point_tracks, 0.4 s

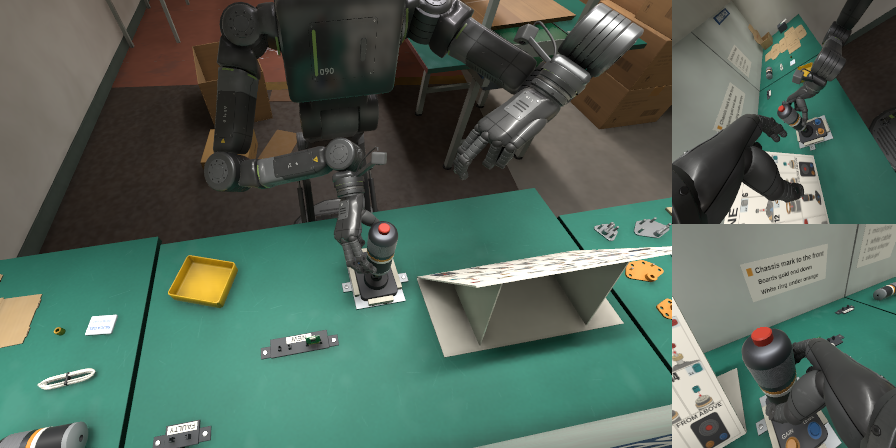R 90 65 692, 61 72 33, -55 69 -48, 63, tips 15 7 124, 24 85 126, 6 86 125, -9 40 66, -22 39 59. L 267 -113 588, 2 59 81, 91 -35 23, 75, tips 15 -2 124, 23 -92 125, 6 -92 125, -10 -40 66, -22 -39 59. Base. Camera 734, -2 -59 -81
0: (342.9, 212.6, 0.652)
1: (385.8, 239.6, 0.712)
2: (367.1, 268.0, 0.672)
3: (0.015, 0.007, 0.124)
4: (0.024, 0.085, 0.126)
5: (0.006, 0.086, 0.125)
6: (-0.009, 0.040, 0.066)
7: (-0.022, 0.039, 0.059)
10: (508.3, 102.6, 0.491)
11: (501.6, 153.2, 0.599)
12: (459.7, 169.3, 0.577)
13: (0.015, -0.002, 0.124)
14: (0.023, -0.092, 0.125)
15: (0.006, -0.092, 0.125)
16: (-0.010, -0.040, 0.066)
17: (-0.022, -0.039, 0.059)
base: (0.000, 0.000, 0.000)

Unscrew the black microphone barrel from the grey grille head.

0: (356.5, 202.0, 0.668)
1: (390.3, 245.3, 0.703)
2: (364.7, 260.3, 0.683)
3: (0.015, 0.016, 0.124)
4: (0.024, 0.078, 0.126)
5: (0.006, 0.077, 0.125)
7: (-0.021, 0.039, 0.059)
10: (508.9, 102.9, 0.492)
11: (502.1, 153.4, 0.600)
12: (460.1, 169.5, 0.578)
13: (0.015, -0.001, 0.124)
17: (-0.021, -0.039, 0.059)
